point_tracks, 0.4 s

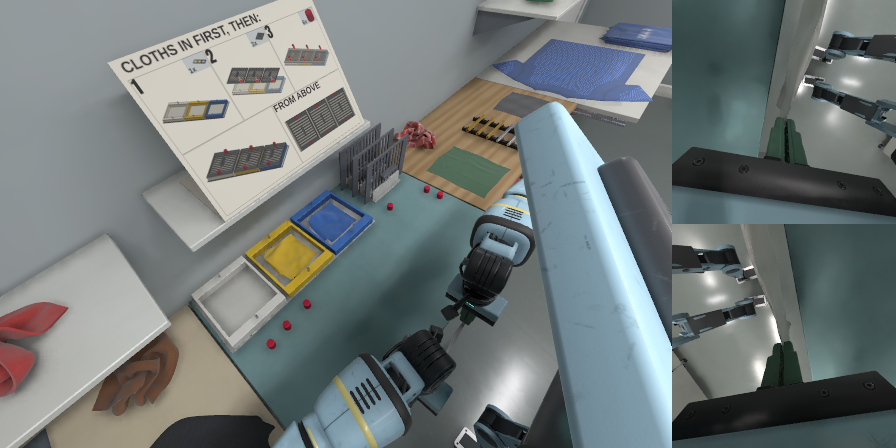R 316 227 723, 13 66 74, -71 -45 54, 2. L 163 357 631, 10 67 74, 72 46 -52, 2. Base. Camera 821, -9 -64 -76
0: (476.4, 292.4, 0.635)
1: (470.2, 319.8, 0.717)
2: (461.4, 314.0, 0.729)
10: (418.4, 375.3, 0.543)
11: (417.0, 396.2, 0.625)
12: (408.0, 388.1, 0.637)
base: (0.000, 0.000, 0.000)

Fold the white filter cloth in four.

0: (460.3, 290.8, 0.673)
1: (456.8, 317.1, 0.755)
2: (449.2, 312.1, 0.766)
10: (403.5, 368.5, 0.581)
11: (404.6, 389.3, 0.663)
12: (396.8, 382.3, 0.674)
